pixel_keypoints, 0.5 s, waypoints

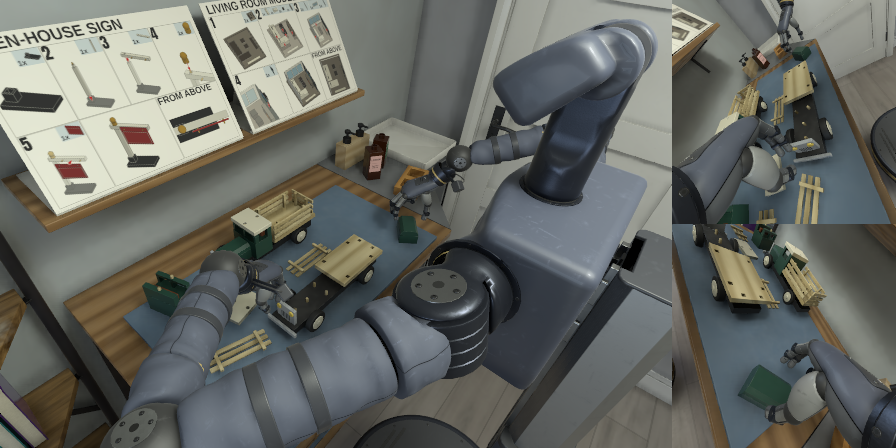R 224 -25 1204, -5 77 63, -100 -6 0, 69, tips 15 6 125, 24 90 125, 6 90 125, -10 40 65, -22 39 59. L -139 166 853, -3 75 66, -36 61 -71, 19, tips 15 -30 124, 23 -63 125, 6 -64 125, -10 -40 66, -21 -40 59. Base. Camera 820, 5 -77 -63

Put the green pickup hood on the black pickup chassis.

R580436500588487500556485500t500497500i500501500m500501500r500500500l500500501 L399583445407652447405633445t500500500i500500500m500500500r500500500l500500500 B500500500
